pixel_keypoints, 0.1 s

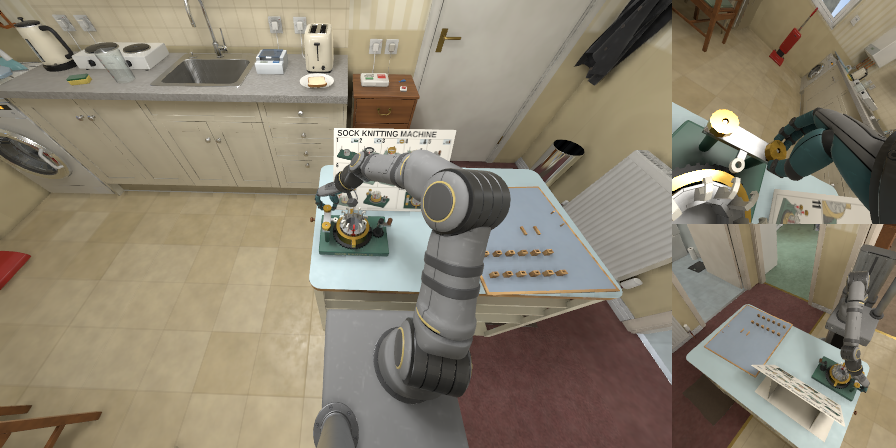R -28 -56 751, 0 58 81, -95 -24 18, 21, tips 11 22 104, 20 56 105, 5 54 105. Base. Camera 699, 0 -58 -81

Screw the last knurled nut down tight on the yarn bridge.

R489435499493478496488472502t504515496i499494498m500496499 B500500500
